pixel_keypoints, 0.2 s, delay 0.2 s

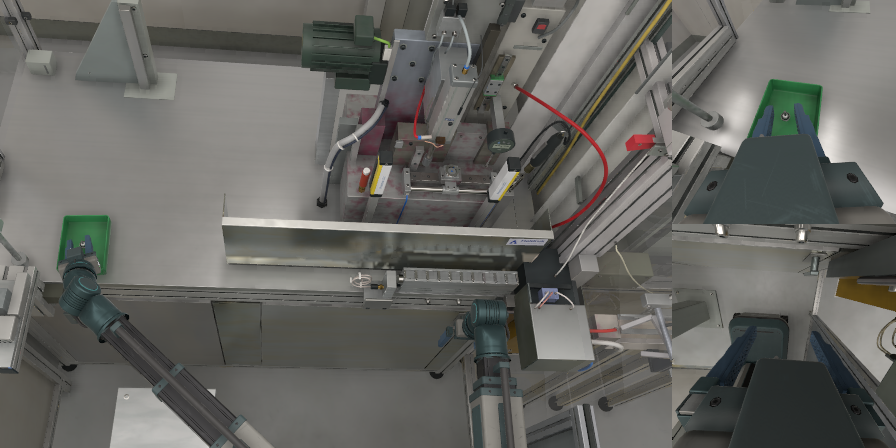R 310 302 1614, -10 44 89, 99 7 7, 80. L -612 44 1528, -34 -44 83, 93 -27 24, 30. Camera 2409, 10 -44 -89

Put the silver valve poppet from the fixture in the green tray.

R635656500 L249598471256543466235552465
